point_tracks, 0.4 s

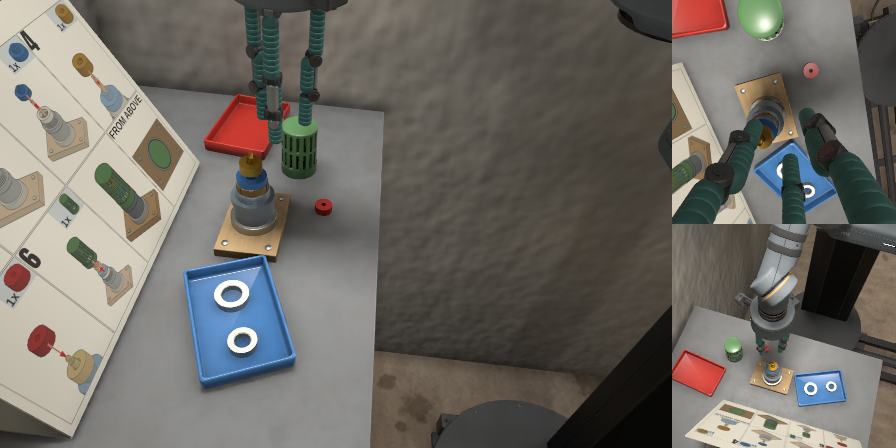R -63 -124 574, -7 71 70, 93 -21 30, 42. Base. Camera 485, 7 -71 -70
0: (279.3, 11.0, 0.489)
1: (254.2, 119.8, 0.564)
2: (305.8, 112.0, 0.583)
base: (0.000, 0.000, 0.000)

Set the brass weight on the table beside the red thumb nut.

0: (242.1, 39.6, 0.494)
1: (222.2, 143.9, 0.569)
2: (274.4, 135.2, 0.588)
